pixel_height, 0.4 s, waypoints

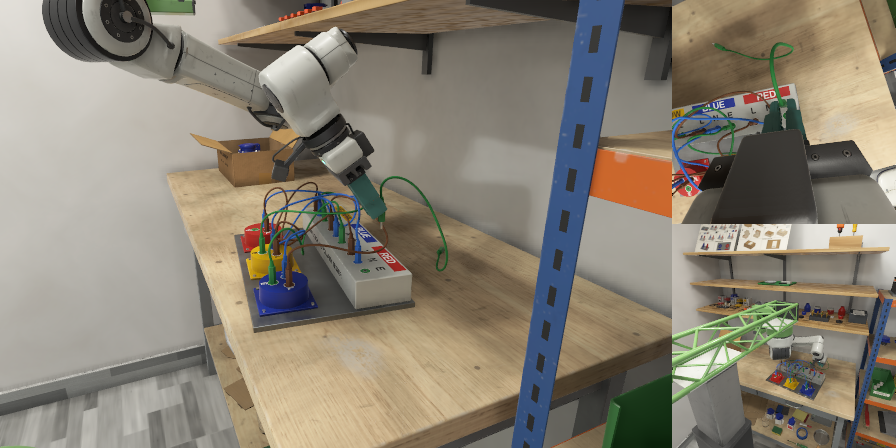R 58 212 681, 53 84 12, 24 -1 -97, 11. Base. Camera 387, 0 33 94, 100 1 0

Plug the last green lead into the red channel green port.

R357240116501497502489 B500500500
